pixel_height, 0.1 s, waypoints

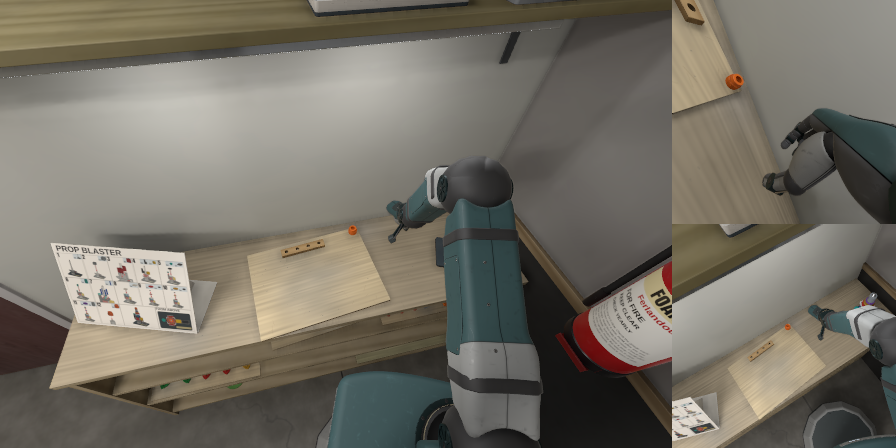R 227 796 648, 36 91 18, -44 -1 90, 29, tips 15 16 124, 15 77 125, 6 44 74. Base. Head 11 51. Camera 927, 0 78 63, 100 0 0

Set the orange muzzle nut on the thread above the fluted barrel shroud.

R366222086509467487501t500500500i500500500m500500499 B500500500 E497500
